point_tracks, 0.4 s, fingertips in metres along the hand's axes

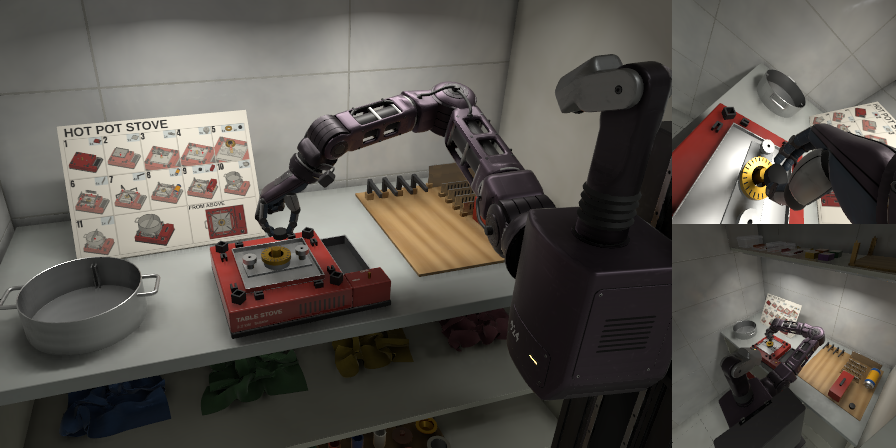R -107 9 1052, 0 88 48, -100 3 -4, 22, tips 13 21 104, 20 55 105, 6 56 105, -8 35 50, -18 34 45. Base. Camera 643, 1 -88 -47
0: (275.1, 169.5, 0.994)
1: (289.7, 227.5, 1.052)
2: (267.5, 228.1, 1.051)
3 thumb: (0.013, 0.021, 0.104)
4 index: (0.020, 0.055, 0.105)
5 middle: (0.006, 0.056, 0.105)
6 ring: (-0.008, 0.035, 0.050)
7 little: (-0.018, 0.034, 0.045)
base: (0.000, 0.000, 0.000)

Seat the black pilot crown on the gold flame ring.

0: (272.3, 181.0, 1.000)
1: (282.4, 238.4, 1.057)
2: (268.0, 239.0, 1.055)
3 thumb: (0.013, 0.026, 0.103)
4 index: (0.019, 0.054, 0.104)
5 middle: (0.006, 0.053, 0.104)
6 ring: (-0.008, 0.034, 0.052)
7 little: (-0.018, 0.034, 0.046)
